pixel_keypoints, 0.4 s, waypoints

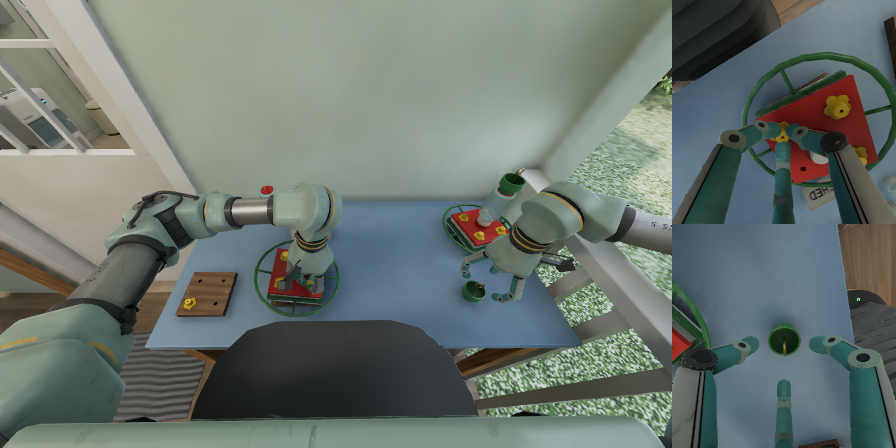R 362 133 551, 0 66 75, -77 48 -42, 65, tips 0 -40 147, 35 20 147, -35 20 147. L -65 138 552, -12 70 71, -99 -6 -11, 9, tips 0 11 147, 12 -5 146, -10 -7 145. Base. Camera 597, 0 -66 -75

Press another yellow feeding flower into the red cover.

R678538500658565502638597497t500500500i500500500m500500500 L480538502467582496476583497t500489494i484507491m512508493 B500500500
